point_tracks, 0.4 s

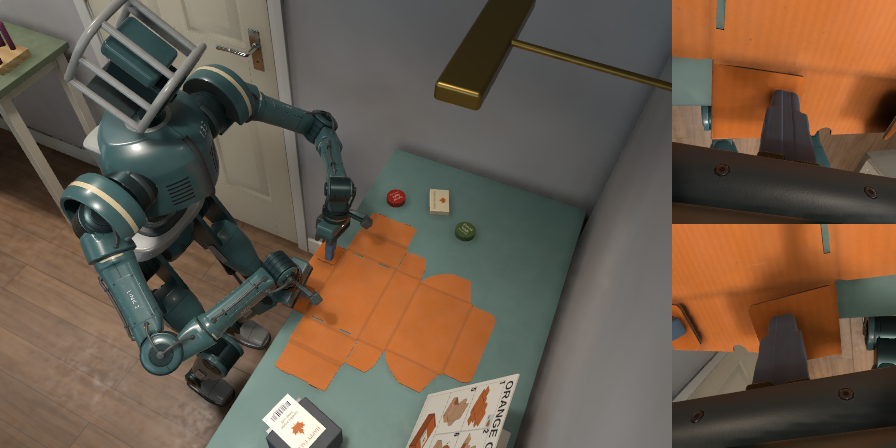R -85 175 1442, 19 37 91, -44 86 -26, 0. L -17 84 1529, -12 82 57, -47 46 -76, 0. Base. Camera 2061, -3 -63 -78
0: (289.3, 278.4, 1.333)
1: (303.3, 288.3, 1.445)
2: (299.7, 295.3, 1.439)
10: (333.7, 217.5, 1.461)
11: (326.8, 255.9, 1.522)
12: (330.3, 252.2, 1.537)
base: (0.000, 0.000, 0.000)

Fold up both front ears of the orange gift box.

0: (290.4, 280.1, 1.344)
1: (304.2, 289.8, 1.455)
2: (300.6, 296.8, 1.450)
10: (333.6, 218.4, 1.462)
11: (326.7, 256.7, 1.523)
12: (330.2, 253.0, 1.538)
